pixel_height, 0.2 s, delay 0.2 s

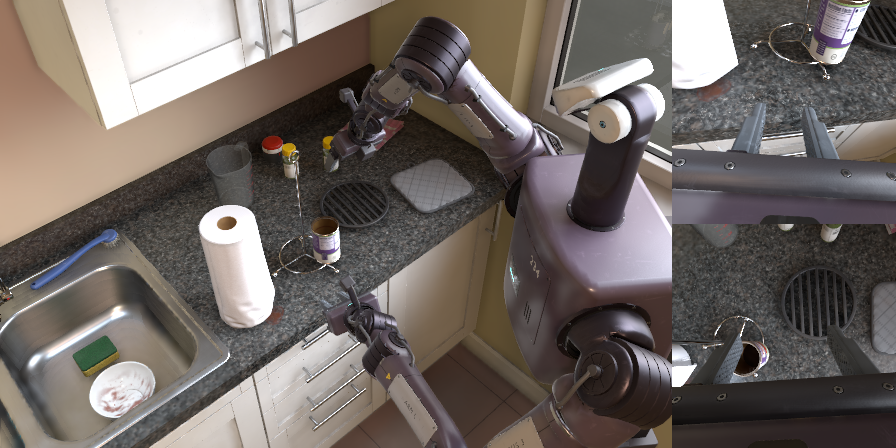R -17 967 1218, -28 87 40, 83 1 56, 86. L -53 1157 951, -41 50 76, 88 0 48, 36. Camera 1235, -3 69 72, 100 4 0

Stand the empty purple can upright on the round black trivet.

R343179231503466504500 L333300078500500500500
